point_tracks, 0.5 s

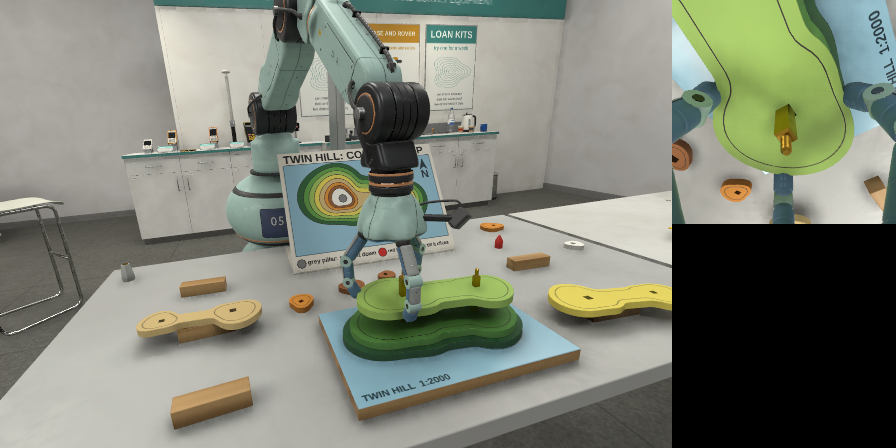R 82 100 492, 5 96 28, -71 23 -66, 95, tips 0 -58 147, 49 27 147, -46 26 146. Base. Camera 1128, -5 -96 -28
0: (390.1, 212.2, 0.459)
1: (412.5, 277.9, 0.530)
2: (365.2, 306.5, 0.454)
3: (0.000, -0.058, 0.147)
4: (0.049, 0.027, 0.147)
5: (-0.046, 0.026, 0.146)
base: (0.000, 0.000, 0.000)

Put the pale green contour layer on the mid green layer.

0: (389.9, 232.6, 0.467)
1: (409.7, 296.3, 0.533)
2: (369.2, 323.3, 0.467)
3: (0.000, -0.022, 0.141)
4: (0.000, 0.000, 0.129)
5: (0.001, 0.003, 0.128)
